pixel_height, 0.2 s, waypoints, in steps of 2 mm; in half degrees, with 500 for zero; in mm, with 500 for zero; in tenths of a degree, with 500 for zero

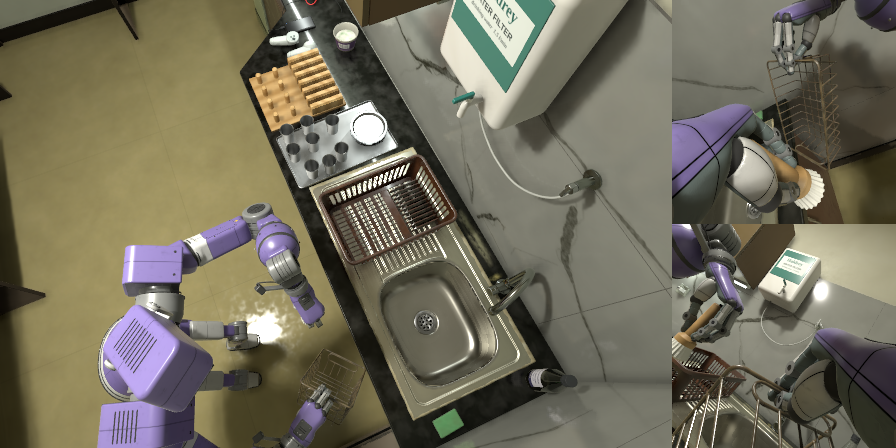R -58 1172 -37, 45 67 59, 41 -74 53, 0, tips 16 47 121, 24 49 125, 5 43 121, -10 43 56. L -104 1179 164, 0 100 0, -59 0 81, 14, tips 16 -31 124, 24 -60 125, 6 -59 125, -10 -44 56. Base. Camera 2293, -2 94 35, 100 2 0

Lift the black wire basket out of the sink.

R324390560500500500500t510526485i492478488m499491495r500500500 L308314556499500499486t501481494i497512496m500508496r500500500
